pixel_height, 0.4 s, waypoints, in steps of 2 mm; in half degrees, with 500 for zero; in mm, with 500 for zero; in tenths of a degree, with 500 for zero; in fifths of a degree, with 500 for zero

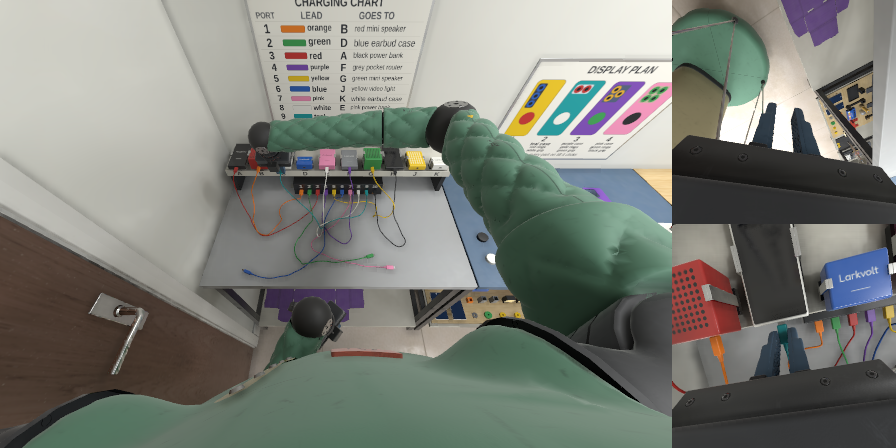R -209 605 679, 0 92 38, 100 0 0, 12. L -6 738 149, 22 97 8, 64 -21 74, 21. Base. Head -9 54. Camera 1550, 0 81 58, 100 0 0

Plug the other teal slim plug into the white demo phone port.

R280168472501501500488 L333328406500500500500 B500500500 E504499
